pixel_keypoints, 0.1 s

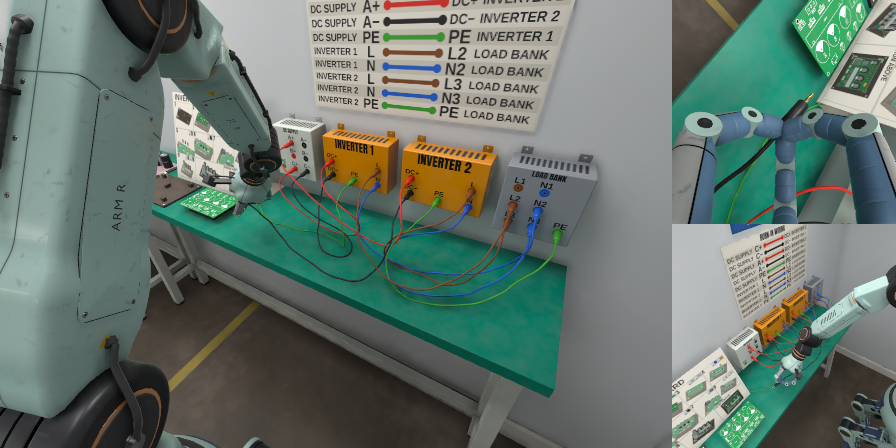R -233 -56 820, -36 35 87, 33 -82 46, 1, tips 0 -9 133, 5 3 130, -8 6 134. Camera 519, -6 -81 -58

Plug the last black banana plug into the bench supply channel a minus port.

R411405458408442471410437466t500510492i491494492m513491488
